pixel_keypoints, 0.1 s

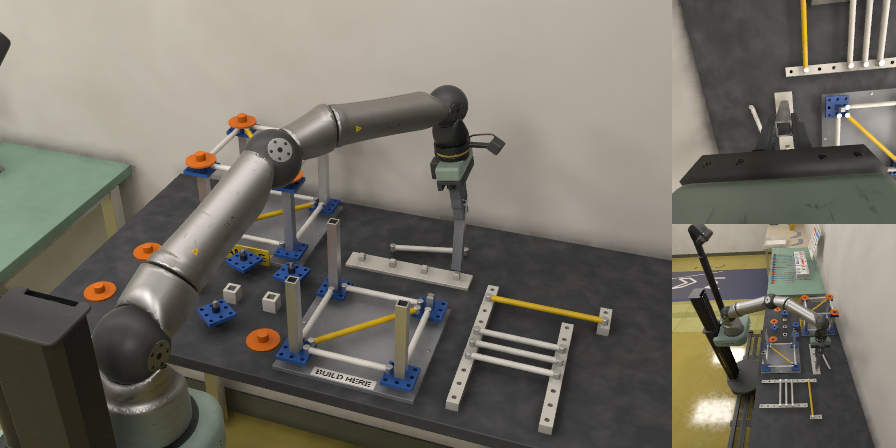R 248 -27 1620, 19 86 47, -35 51 -79, 20. Base. Camera 1032, -2 -84 -54

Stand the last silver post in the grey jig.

R613380478621460474618467483 B500500500
